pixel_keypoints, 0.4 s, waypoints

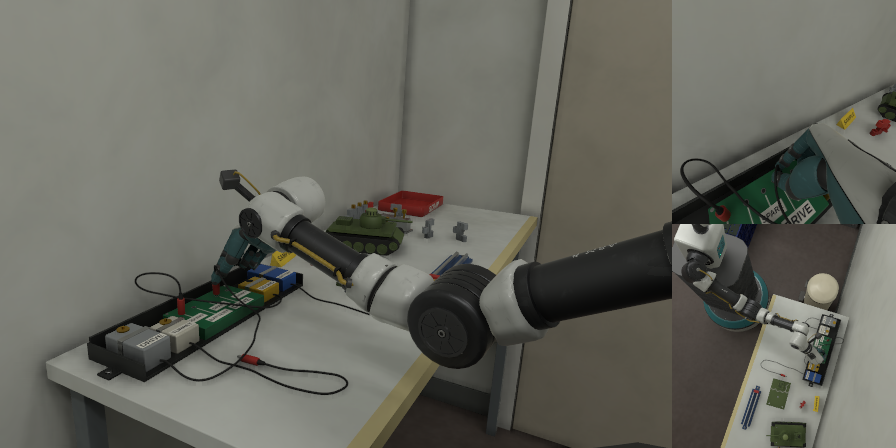R -205 89 915, -57 81 13, -19 -29 94, 0, tips 17 37 125, 18 54 126, 7 45 63, -10 43 56, -22 42 51. Base. Camera 406, 3 -96 -27

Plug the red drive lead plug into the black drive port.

R420505504384593504384586504t500513496i501486495m500499501r500499500l500500500
